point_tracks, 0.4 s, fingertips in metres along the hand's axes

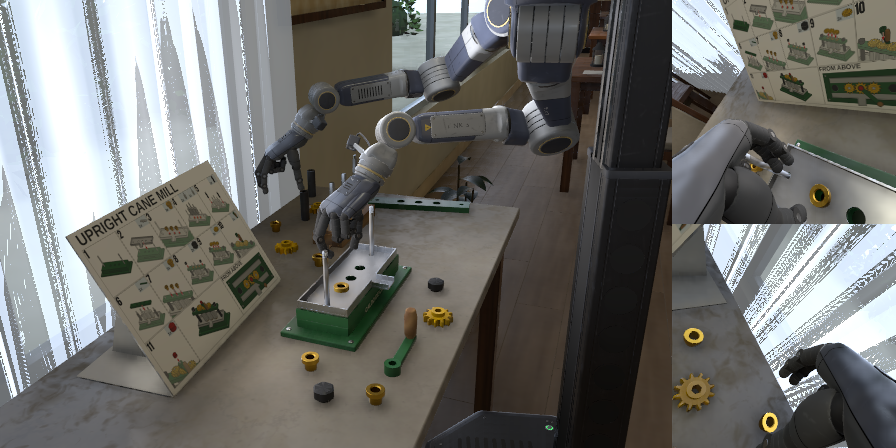R -130 -94 1538, 4 93 37, -98 10 -15, 73, tips 15 4 127, 23 92 126, 6 92 126, -10 40 66, -21 39 59. L 9 42 1171, 3 93 37, 86 -21 47, 41, tips 15 -18 124, 24 -74 125, 6 -75 125, -10 -40 66, -21 -39 60. Base. Camera 622, -3 -93 -37
0: (278.9, 137.3, 1.493)
1: (301.0, 183.1, 1.545)
2: (263.6, 186.6, 1.531)
3 thumb: (0.015, 0.004, 0.127)
4 index: (0.023, 0.092, 0.126)
5 middle: (0.006, 0.092, 0.126)
6 ring: (-0.010, 0.040, 0.066)
7 little: (-0.021, 0.039, 0.059)
10: (338.1, 184.5, 1.127)
11: (353.3, 241.5, 1.185)
12: (325.7, 248.9, 1.157)
13 thumb: (0.015, -0.018, 0.124)
14 index: (0.024, -0.074, 0.125)
15 middle: (0.006, -0.075, 0.125)
16 ring: (-0.010, -0.040, 0.066)
17 little: (-0.021, -0.039, 0.060)
base: (0.000, 0.000, 0.000)

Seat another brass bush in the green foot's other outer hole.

0: (271.7, 157.7, 1.556)
1: (289.1, 202.1, 1.602)
2: (261.1, 203.5, 1.599)
3 thumb: (0.015, 0.014, 0.125)
4 index: (0.024, 0.077, 0.126)
5 middle: (0.006, 0.079, 0.126)
7 little: (-0.021, 0.040, 0.059)
10: (326.6, 167.3, 1.062)
11: (344.7, 228.7, 1.120)
12: (312.4, 235.9, 1.093)
13 thumb: (0.015, -0.017, 0.124)
14 index: (0.024, -0.077, 0.125)
15 middle: (0.006, -0.077, 0.125)
17 little: (-0.022, -0.039, 0.059)
